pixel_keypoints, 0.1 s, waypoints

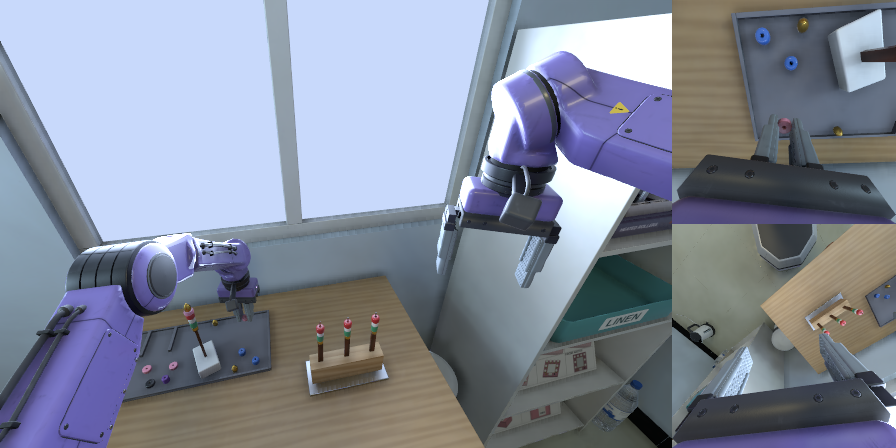R 201 61 386, 0 86 51, -97 -13 21, 94. L -258 259 794, 0 86 51, -100 0 1, 19. Base. Camera 699, 0 -86 -51

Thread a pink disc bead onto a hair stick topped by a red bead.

R672445500690575500601555500 L433560432435612438442614434 B500500500
